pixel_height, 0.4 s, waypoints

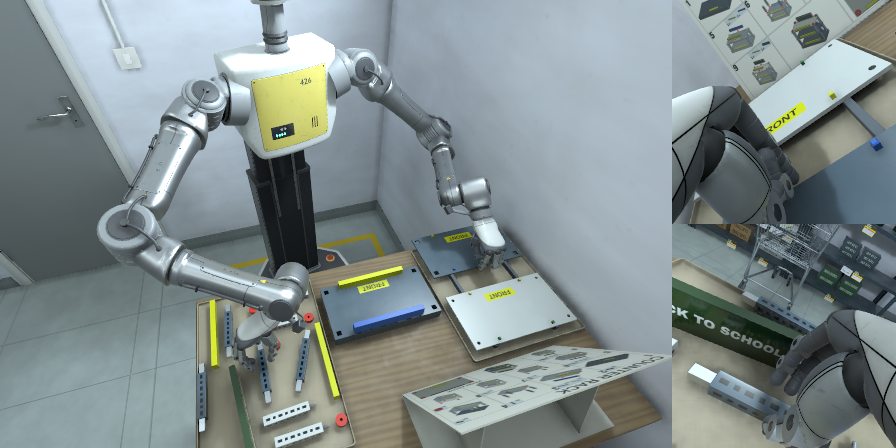R -201 828 364, 6 98 -18, -96 0 -29, 28, tips 15 29 135, 26 73 135, 7 73 136, -11 44 71. L 417 838 644, 6 98 -20, -27 21 94, 0, tips 22 -47 87, 19 -50 134, 7 -47 80, -11 -44 71. Base. Camera 871, -2 71 71, 100 2 0

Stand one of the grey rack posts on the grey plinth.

R262363024500500500499t500500500i500500500r500500500 L481266033t500500500i499499501m500501501r500500500 B500500500
